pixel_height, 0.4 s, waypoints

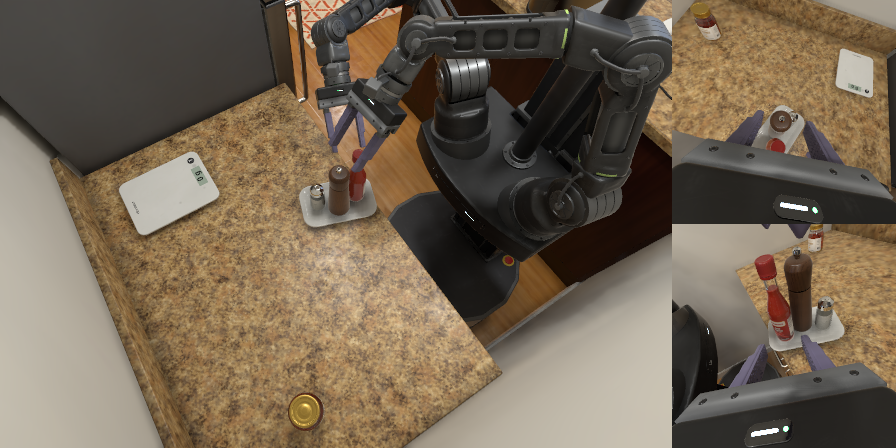R 29 857 609, 18 62 -77, -97 0 -23, 59. L 21 731 500, -46 82 -34, -60 0 80, 69. Camera 958, 0 91 42, 100 0 0

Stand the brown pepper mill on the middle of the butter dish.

R347144100 L345144256500500500515
